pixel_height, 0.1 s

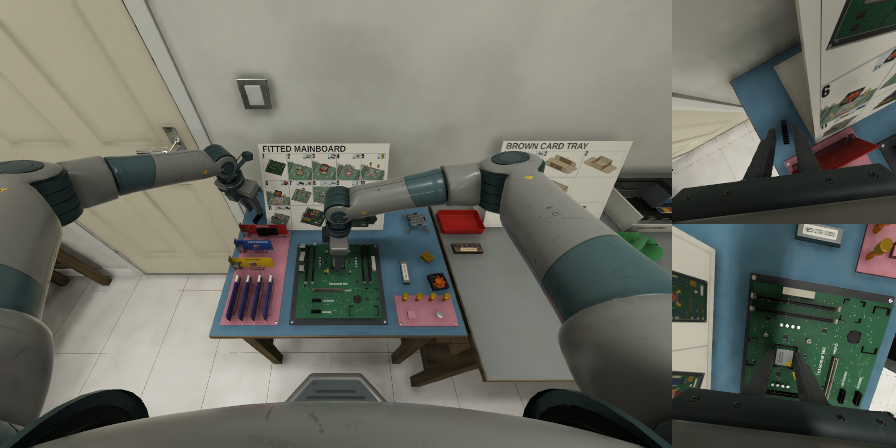R 8 683 385, 0 100 0, 1 0 -100, 36. L -294 666 585, 7 98 20, 94 0 -35, 29. Base. Head 0 52. Camera 722, 0 79 61, 100 0 0

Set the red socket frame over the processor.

R342252063500508502500 L254208056500500500500
